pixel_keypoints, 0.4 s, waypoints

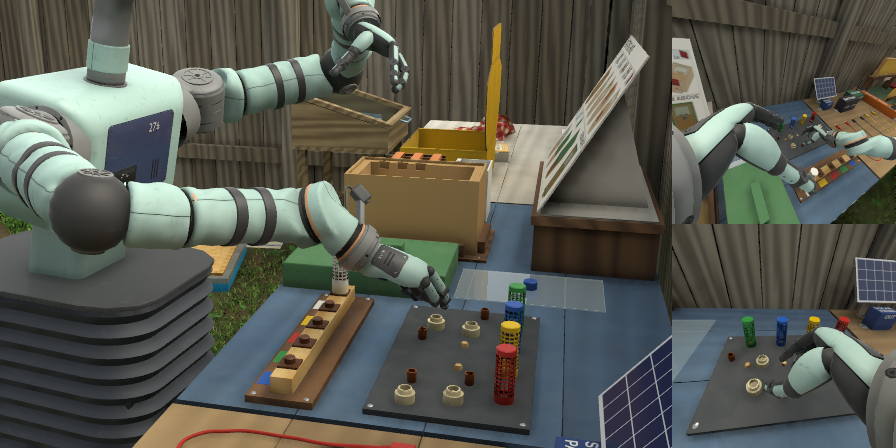R 126 101 1179, 43 59 68, 74 19 -64, 21, tips 13 16 105, 13 62 105, 5 37 62. L 45 -225 1331, -37 80 -48, -92 -23 32, 81, tips 13 10 103, 18 -89 104, 3 -89 105. Base. Camera 1351, 0 -96 -29

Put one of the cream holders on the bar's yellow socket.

R558547504580616504604627504t500500500i500500500m499500500 L554200500498271500559288500 B500500500
